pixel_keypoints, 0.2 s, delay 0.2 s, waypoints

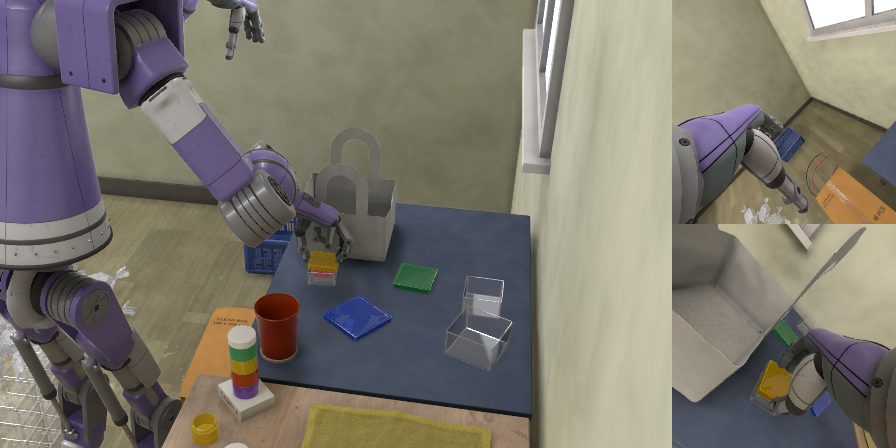R -24 61 1623, 8 93 36, 99 -3 -13, 48, tips 13 14 124, 23 75 125, 6 78 126, -10 44 55. L -195 -382 1764, 0 85 53, -46 47 -75, 96, tips 15 12 123, 21 -106 124, 4 -106 125, -13 -107 122. Camera 958, 0 -85 -53

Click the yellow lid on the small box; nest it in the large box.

R482459500476545499498544501t504510500i500493499m499492498r500499500 L405151500
